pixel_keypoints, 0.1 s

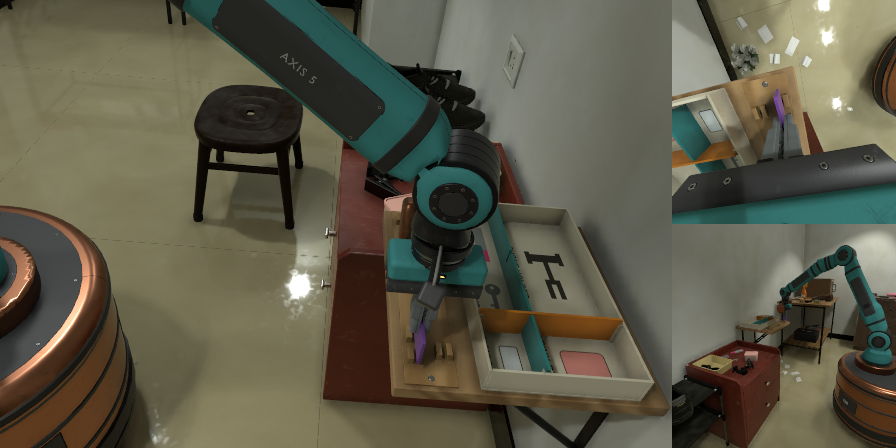R 110 127 704, -7 77 63, -100 -8 -2, 3. Base. Camera 1209, 8 -77 -63

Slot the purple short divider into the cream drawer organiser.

R610500467599611470584608472 B500500500
